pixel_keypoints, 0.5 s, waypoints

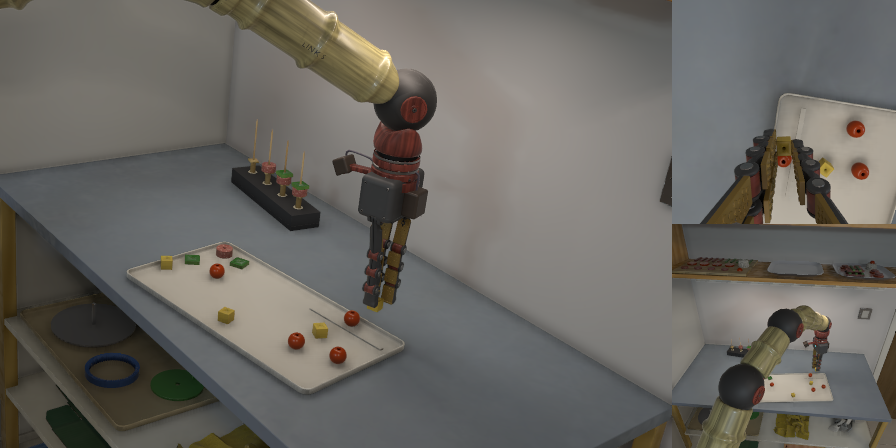R 58 93 1357, -12 91 39, -53 28 -80, 15. Base. Camera 691, 12 -91 -40

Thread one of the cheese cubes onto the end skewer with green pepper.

R550451503544563502533574505 B500500500
